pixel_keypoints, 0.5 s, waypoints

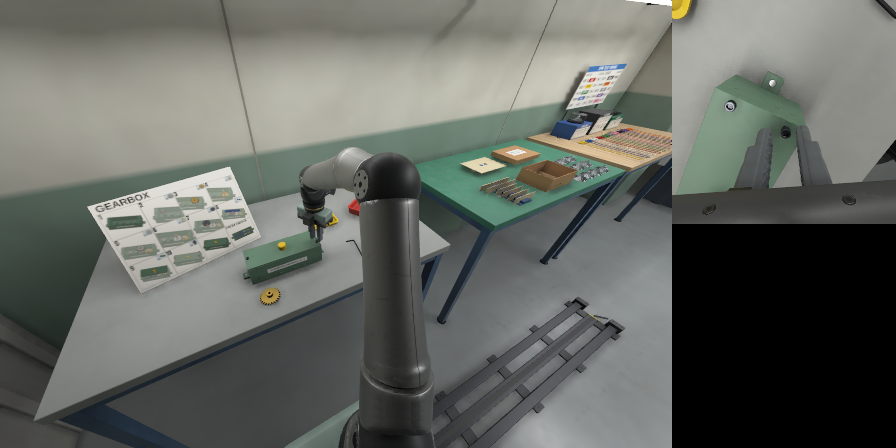R -69 43 822, 0 78 62, 85 33 -42, 21. Base. Camera 650, 0 -78 -62

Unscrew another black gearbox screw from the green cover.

R476470509479507517477518499
